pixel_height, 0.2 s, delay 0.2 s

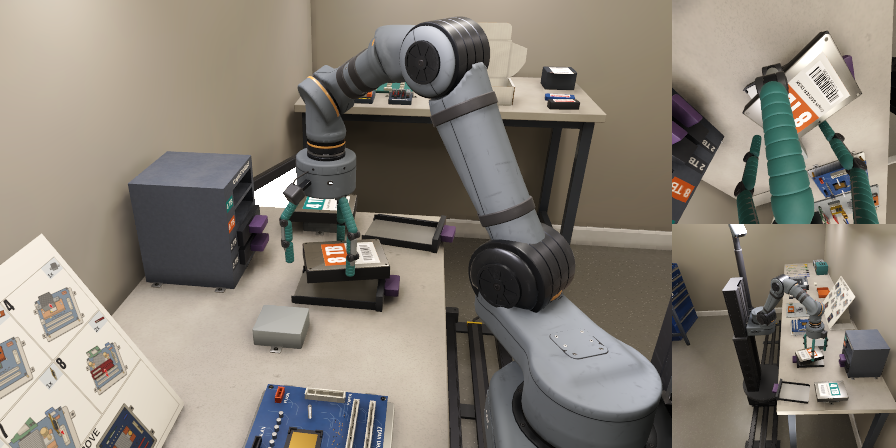R -21 524 892, -1 100 1, 99 1 13, 118. Base. Camera 592, 0 45 89, 100 1 0

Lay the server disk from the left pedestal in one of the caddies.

R329251068501532499489 B500500500
